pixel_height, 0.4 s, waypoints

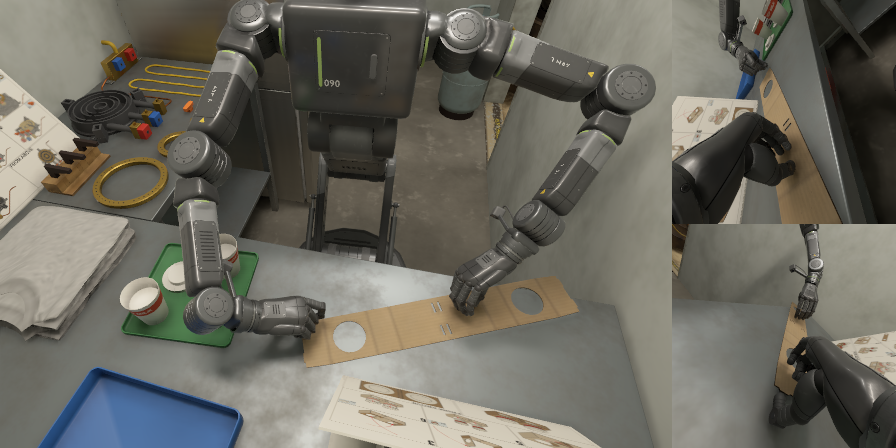R -71 749 355, 30 95 7, 93 -31 19, 30, tips 16 16 107, 16 78 108, 6 43 74, -10 40 66, -22 39 59. L 286 743 404, -2 93 -36, 98 9 18, 15, tips 15 -32 124, 21 -62 125, 4 -62 125, -12 -63 122, -28 -65 109. Base. Camera 763, 0 76 65, 100 0 0

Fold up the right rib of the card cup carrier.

R305328010499500505499t500500500i500500500m500500500r500500500l500500501 L467302015500500500509t504508502i500500500m500500500r500500500
